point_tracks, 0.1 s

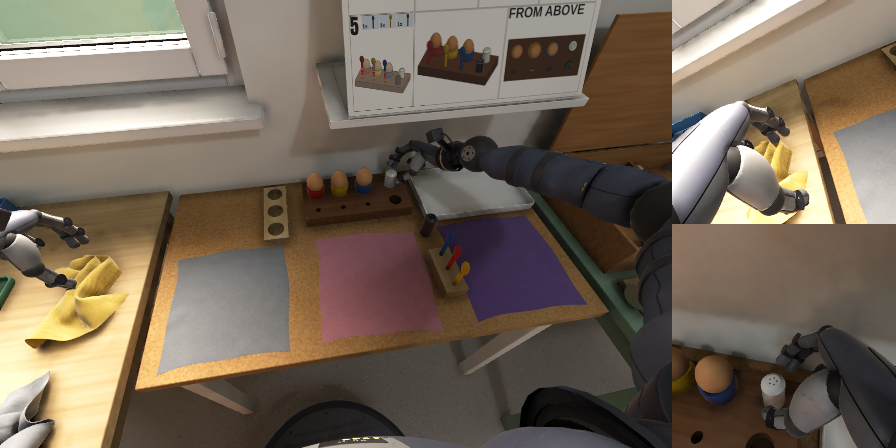R 159 -139 783, -59 49 65, -7 -83 56, 50, tips 15 15 124, 24 79 126, 7 79 125, -10 40 66, -22 40 59. L -410 56 458, 16 56 81, 34 74 -58, 65, tips 15 -7 124, 24 -87 125, 6 -87 125, -10 -40 66, -21 -39 59. Base. Head -10 52. Camera 608, 0 -62 -79
0: (431.0, 140.3, 0.706)
1: (397.4, 180.3, 0.764)
2: (392.6, 161.2, 0.803)
3: (0.015, 0.015, 0.124)
4: (0.024, 0.079, 0.126)
5: (0.007, 0.079, 0.125)
6: (-0.010, 0.040, 0.066)
7: (-0.022, 0.040, 0.059)
10: (-17.5, 214.0, 0.361)
11: (65.2, 282.7, 0.434)
12: (74.9, 237.9, 0.483)
13: (0.015, -0.007, 0.124)
14: (0.024, -0.087, 0.125)
15: (0.006, -0.087, 0.125)
16: (-0.010, -0.040, 0.066)
17: (-0.021, -0.039, 0.059)
base: (0.000, 0.000, 0.000)
head: (-0.174, 0.908)

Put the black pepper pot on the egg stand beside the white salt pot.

0: (438.6, 137.9, 0.691)
1: (404.3, 179.3, 0.749)
2: (398.9, 159.9, 0.788)
7: (-0.021, 0.040, 0.059)
10: (-17.6, 214.2, 0.361)
11: (65.2, 282.9, 0.433)
12: (74.9, 238.0, 0.483)
13: (0.015, -0.006, 0.125)
14: (0.023, -0.087, 0.125)
